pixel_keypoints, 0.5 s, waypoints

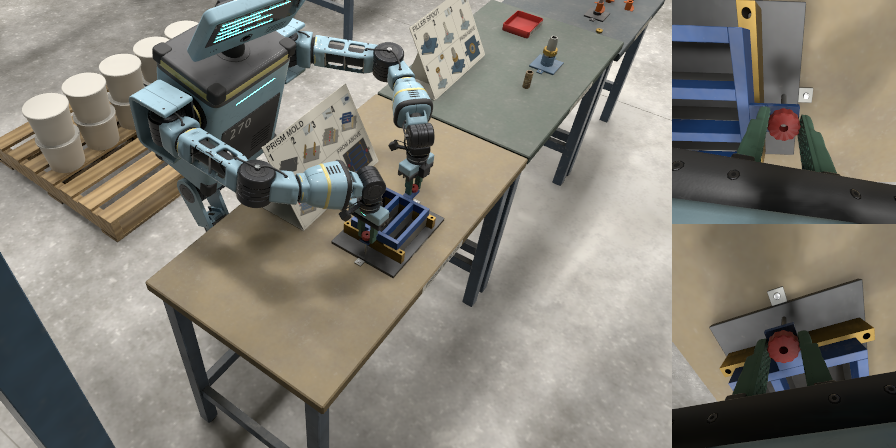R 92 33 1809, 0 69 72, -75 -48 45, 31. L 244 -114 1951, -1 69 72, 74 -48 47, 31. Base. Camera 2278, 1 -69 -73

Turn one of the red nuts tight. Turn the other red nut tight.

R532472500540526496520506503 L579401500583437502567452497 B500500500
